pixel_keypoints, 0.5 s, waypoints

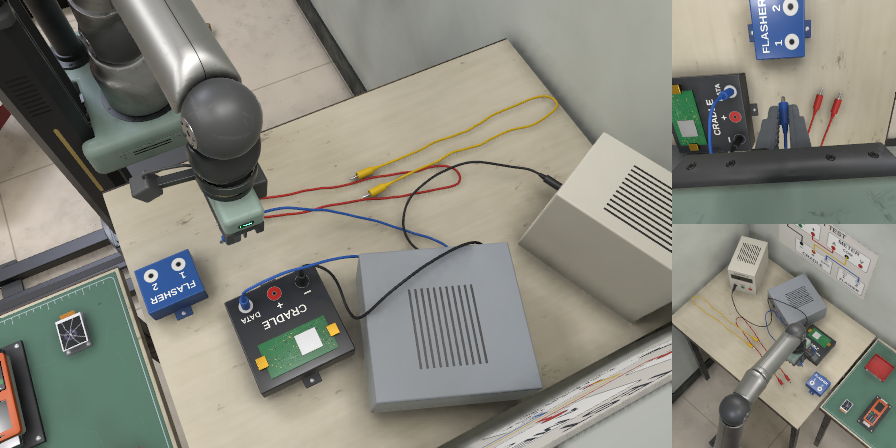R -140 8 719, -14 49 86, -46 -80 38, 11. Base. Camera 757, 1 -43 -90

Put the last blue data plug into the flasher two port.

R259506462336542475331523470 B500500500
